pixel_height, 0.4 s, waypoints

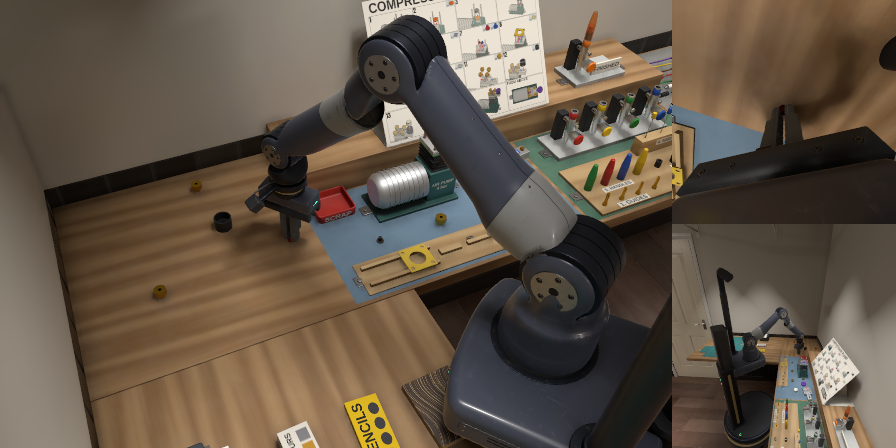R -84 946 923, 0 100 0, -89 0 46, 7. Base. Camera 964, 0 71 71, 100 -1 0

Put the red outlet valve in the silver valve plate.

R290225037500501500499 B499499500
